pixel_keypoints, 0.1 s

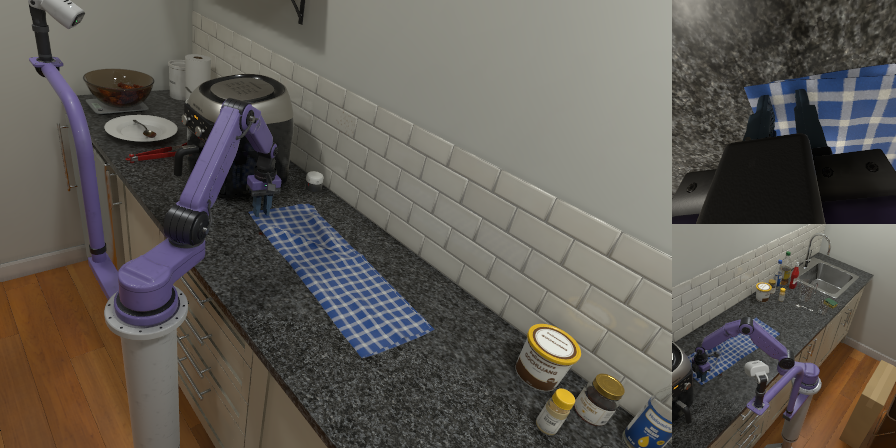R -239 -41 1497, -16 83 53, 85 -14 50, 24. Camera 809, 16 -83 -53

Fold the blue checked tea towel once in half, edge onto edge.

R427431502418481502430478502
